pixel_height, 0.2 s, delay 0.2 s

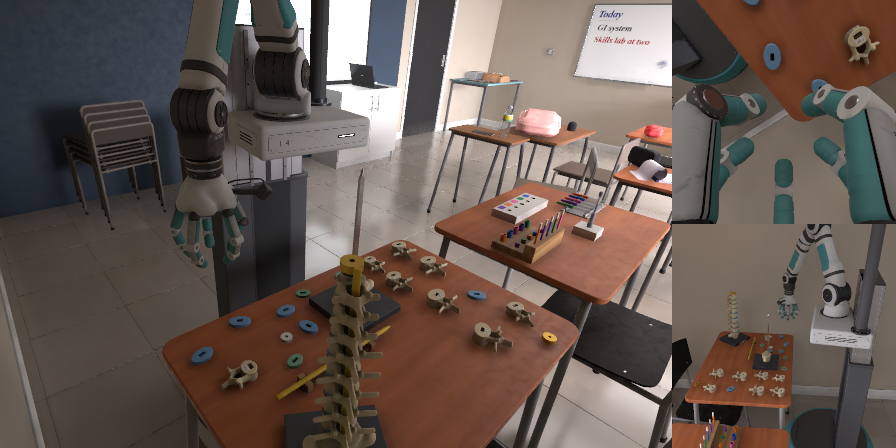R -209 380 635, 0 100 1, -75 0 -67, 57, tips 0 -37 147, 35 -11 147, 22 29 147, -22 29 147, -35 -11 147. Base. Camera 574, 2 44 90, 100 -5 0

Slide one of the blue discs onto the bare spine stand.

R208269163500500500501t500500501i500500500m500500500r500500500l500500500
